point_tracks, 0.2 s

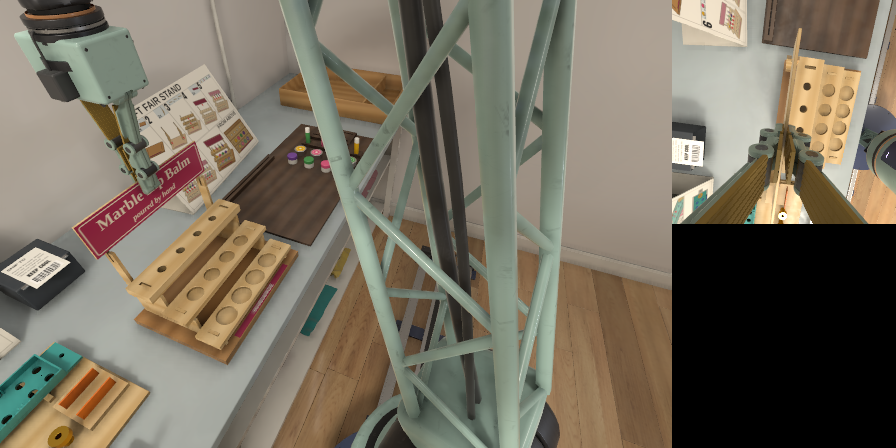R -348 -82 601, 0 72 69, 93 26 -27, 3. Base. Head -38 44. Camera 1443, 0 -72 -70
0: (112.9, 115.5, 0.518)
1: (139.0, 176.6, 0.604)
2: (148.6, 179.4, 0.598)
base: (0.000, 0.000, 0.000)
head: (-0.661, 0.769)

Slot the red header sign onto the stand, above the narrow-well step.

0: (114.3, 117.7, 0.519)
1: (140.6, 178.3, 0.605)
2: (149.1, 180.8, 0.600)
